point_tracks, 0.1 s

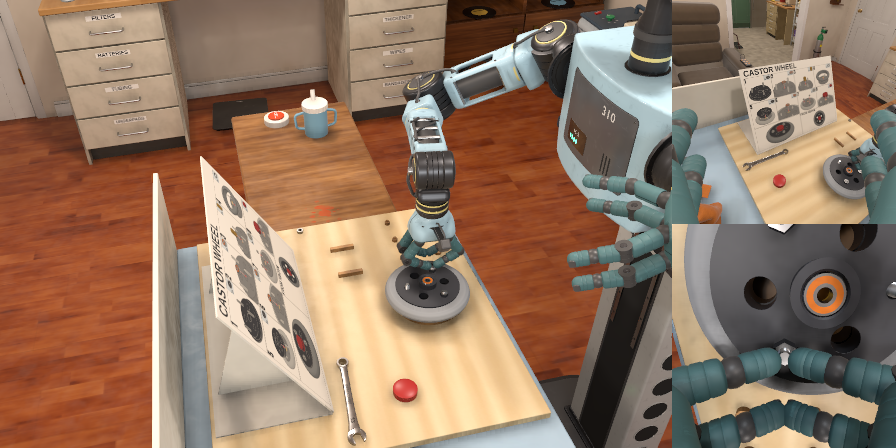R 181 80 1321, 5 79 61, -98 16 -12, 3, tips 19 -9 109, 19 10 109, -19 6 108, -19 -6 108. L 289 7 775, -87 1 49, 36 -67 65, 112, tips 19 66 131, 19 -66 131, -19 -66 131, -19 66 131. Base. Camera 942, -4 -79 -62
0: (430.5, 214.9, 1.248)
1: (434.0, 263.2, 1.323)
2: (422.7, 265.1, 1.320)
3: (0.019, -0.009, 0.109)
4: (0.019, 0.010, 0.109)
5: (-0.019, 0.006, 0.108)
6: (-0.019, -0.006, 0.108)
10: (708.8, 228.5, 0.716)
11: (595.1, 192.3, 0.818)
12: (581.5, 270.5, 0.732)
13: (0.019, 0.066, 0.131)
14: (0.019, -0.066, 0.131)
15: (-0.019, -0.066, 0.131)
16: (-0.019, 0.066, 0.131)
base: (0.000, 0.000, 0.000)

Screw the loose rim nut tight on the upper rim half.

0: (433.4, 215.6, 1.248)
1: (436.2, 264.6, 1.321)
2: (425.8, 264.3, 1.323)
3: (0.019, -0.002, 0.104)
4: (0.019, -0.001, 0.101)
5: (-0.019, -0.002, 0.102)
6: (-0.019, 0.002, 0.102)
10: (708.5, 228.6, 0.716)
11: (594.9, 192.5, 0.818)
12: (581.2, 270.6, 0.732)
